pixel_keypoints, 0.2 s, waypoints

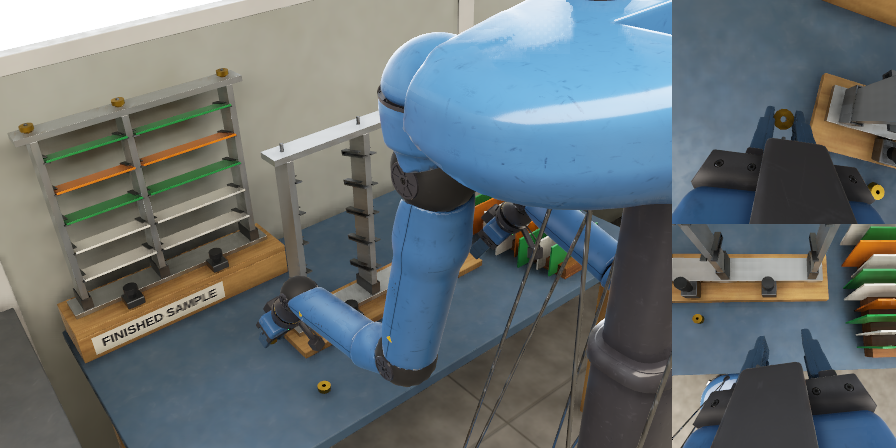R 333 48 1547, -25 45 86, 72 -51 48, 48. L -143 248 1515, -32 50 81, 75 -39 54, 28. Base. Camera 1074, -7 -85 -52

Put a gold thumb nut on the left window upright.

R670494500 L453611497442641492435646502 B500500500
